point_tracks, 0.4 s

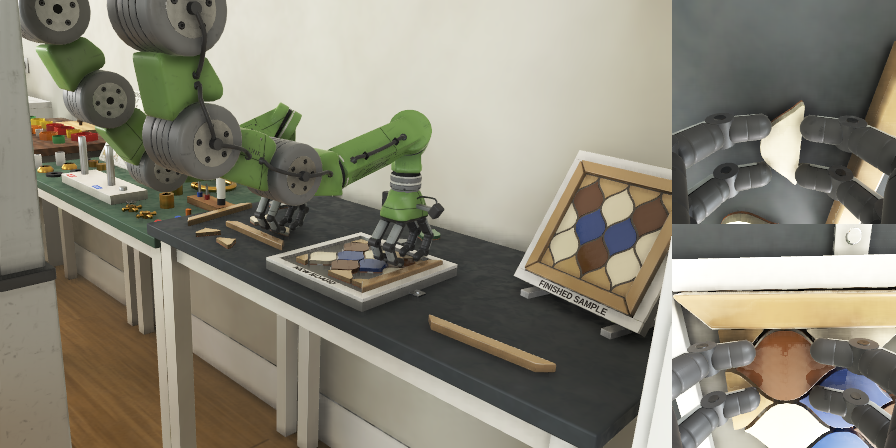R 129 75 1268, -2 96 29, -73 18 -66, 33, tips 18 -25 130, 18 24 130, -18 25 130, -18 -25 131. L -127 16 1513, -3 96 29, -64 20 -74, 17, tips 19 17 130, 18 -16 131, -18 -16 131, -18 16 130. Base. Camera 463, 3 -96 -29
0: (403.6, 202.4, 1.234)
1: (409.0, 258.2, 1.286)
2: (391.1, 264.2, 1.250)
3: (0.018, -0.025, 0.130)
4: (0.018, 0.024, 0.130)
5: (-0.018, 0.025, 0.130)
6: (-0.018, -0.025, 0.131)
10: (281.3, 180.0, 1.478)
11: (275.5, 231.5, 1.499)
12: (286.6, 228.2, 1.527)
13: (0.019, 0.017, 0.130)
14: (0.018, -0.016, 0.131)
15: (-0.018, -0.016, 0.131)
16: (-0.018, 0.016, 0.130)
base: (0.000, 0.000, 0.000)

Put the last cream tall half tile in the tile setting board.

0: (411.5, 186.6, 1.229)
1: (416.5, 243.5, 1.280)
2: (399.2, 248.6, 1.247)
3: (0.018, -0.024, 0.131)
4: (0.018, 0.023, 0.131)
5: (-0.018, 0.023, 0.131)
6: (-0.018, -0.024, 0.131)
10: (284.4, 164.2, 1.457)
11: (280.4, 215.9, 1.484)
12: (288.1, 214.3, 1.499)
13: (0.019, 0.013, 0.128)
14: (0.018, -0.008, 0.127)
15: (-0.018, -0.009, 0.127)
16: (-0.018, 0.009, 0.127)
